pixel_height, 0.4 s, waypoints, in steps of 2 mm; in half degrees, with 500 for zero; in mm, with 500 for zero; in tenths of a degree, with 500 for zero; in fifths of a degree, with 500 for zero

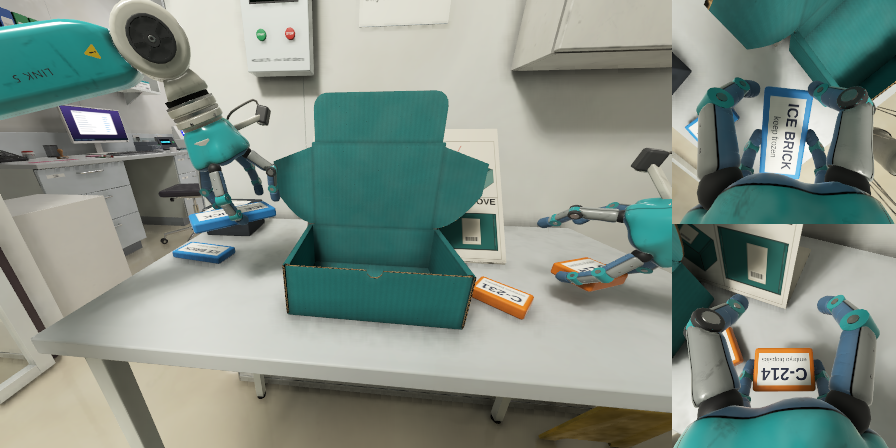R 373 159 331, -22 58 79, 79 58 -21, 102, tips 0 -55 123, 53 0 124, 0 60 122, -60 0 123. L -141 101 374, 30 92 26, 96 -28 -9, 73, tips 0 42 123, 42 0 123, 0 -45 123, -45 0 123. Base. Head 6 21. Camera 1050, 0 35 94, 100 0 0

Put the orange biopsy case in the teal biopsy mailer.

R576239450500500500485t500500500i502500500m500490501r510500501 L301199478500534499485t500500500i500500500m500530493r529500493 B500500500
